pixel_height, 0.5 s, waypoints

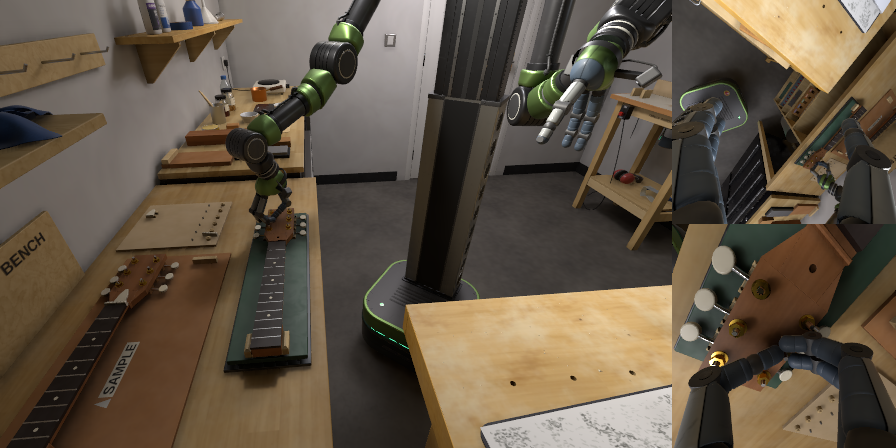R -191 506 775, -11 99 -10, -68 -15 -72, 0, tips 0 -9 129, 12 4 128, -12 11 131. L 398 208 573, -24 96 -17, -78 -29 -56, 126, tips 0 75 145, 12 -74 147, -12 -74 147. Base. Camera 557, -1 56 83, 100 2 0

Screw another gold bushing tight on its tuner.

R268220050499653499500t500505497i500500500m500493497 L560138348500500500500 B500500500
